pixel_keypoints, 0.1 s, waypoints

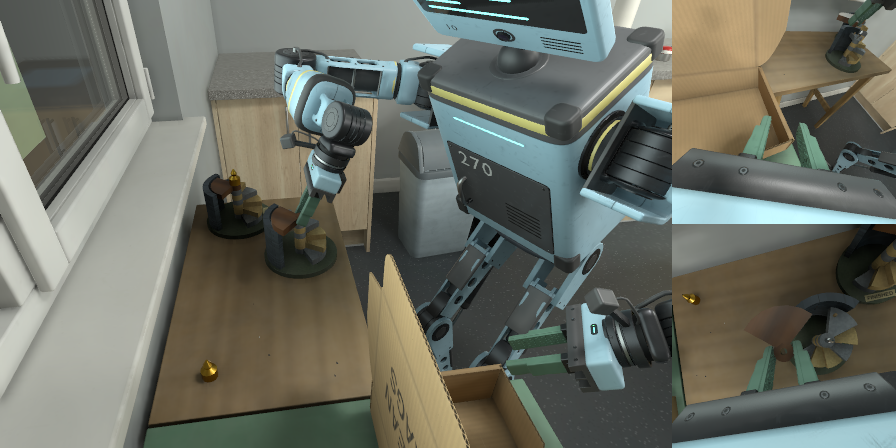R -68 -18 883, -42 78 46, -16 -56 81, 25. L 259 185 619, -76 31 58, 38 -52 77, 36. Base. Camera 639, 0 -83 -56

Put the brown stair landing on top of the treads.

R492398536471478538468471514 L774674501 B500500500
